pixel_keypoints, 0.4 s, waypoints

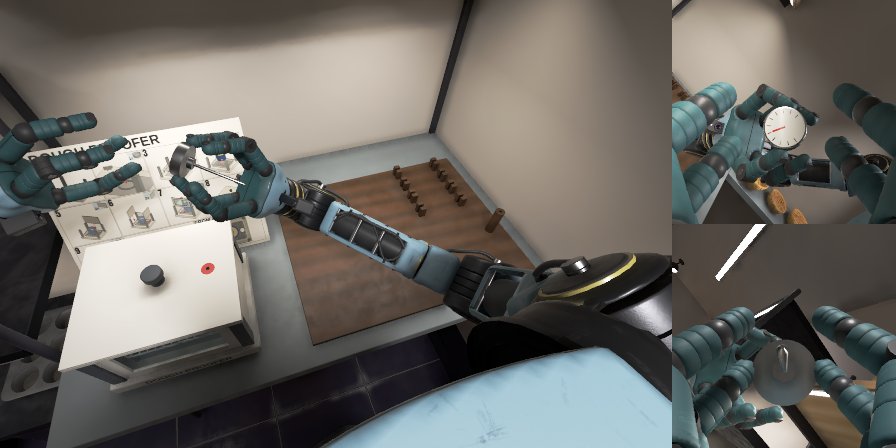R -163 -68 372, -54 -17 -82, 37 -93 -5, 32, tips 18 -24 131, 19 24 131, -19 25 131, -19 -25 131. L -262 -86 361, 86 -45 22, 21 -6 -98, 54, tips 19 35 131, 19 -35 131, -19 -35 131, -19 35 131. Base. Head -32 52. Camera 659, 0 -62 -79

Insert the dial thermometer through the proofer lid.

R434451500354446500371379499t500500500i500500500m500461481r500539481 L230449540325371529345397535t500500500i500500500m500500500r500500500 B500500500 E501500
